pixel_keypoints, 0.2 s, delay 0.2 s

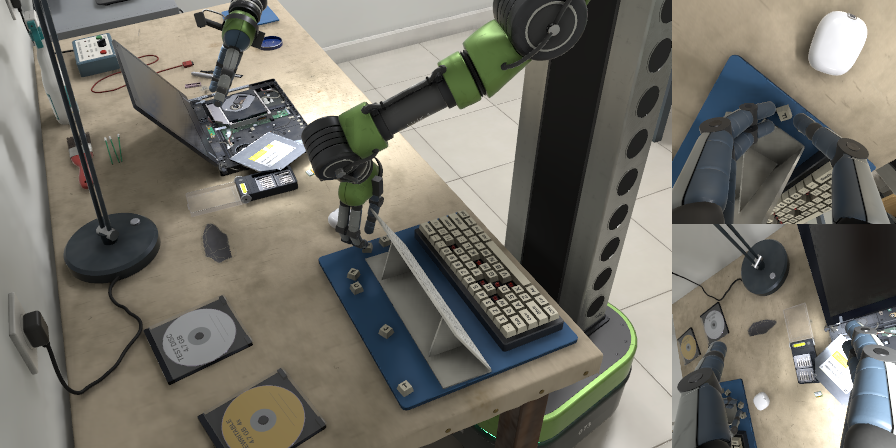R -220 -248 1254, -35 90 26, -15 -33 93, 126, tips 0 -75 146, 12 74 147, -12 74 147. L 49 16 1184, 8 76 65, 55 -57 61, 20, tips 0 19 145, 12 -18 146, -12 -18 146. Base. Camera 824, -7 -76 -64

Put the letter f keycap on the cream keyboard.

R403210500383312500384295500 L523438506534507507520528504t500500500i500500500m500500500 B500500500
